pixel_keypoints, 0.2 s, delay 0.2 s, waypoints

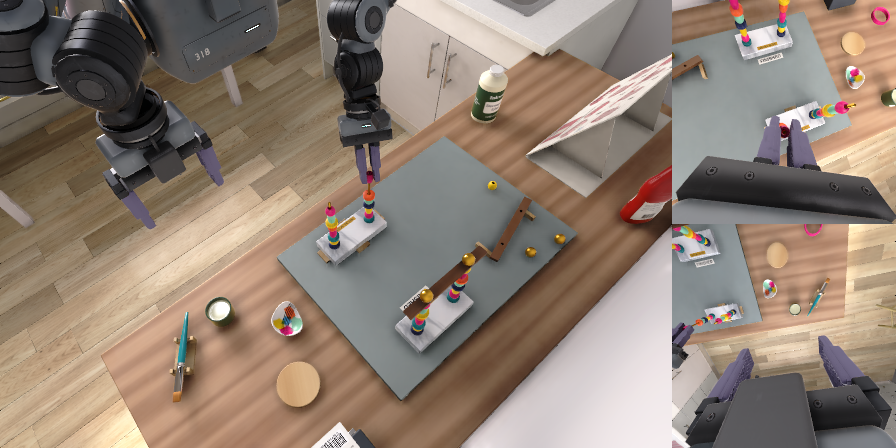R -207 -39 589, 6 54 84, -77 56 -31, 94. L 67 -98 885, 13 88 46, -98 17 -4, 15. Base. Camera 894, -6 -54 -84

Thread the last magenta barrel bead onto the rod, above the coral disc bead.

L526360540521447537544441538 B500501500
